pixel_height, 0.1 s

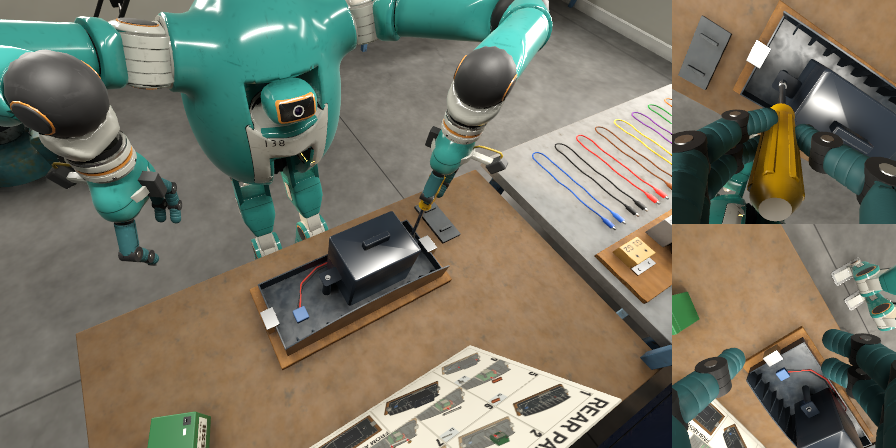R -235 433 260, 0 100 0, 4 0 100, 55, tips 0 -37 146, 12 35 147, -12 35 147. L 207 475 392, 1 100 0, -55 1 -84, 12, tips 0 14 143, 12 -12 145, -12 -17 146. Base. Camera 742, 5 83 55, 100 -6 0

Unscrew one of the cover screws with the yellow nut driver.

R158234308500500500501t500500500i500500500m500500500 L431192267500444500488t500470482i500522490m500529486 B500500500
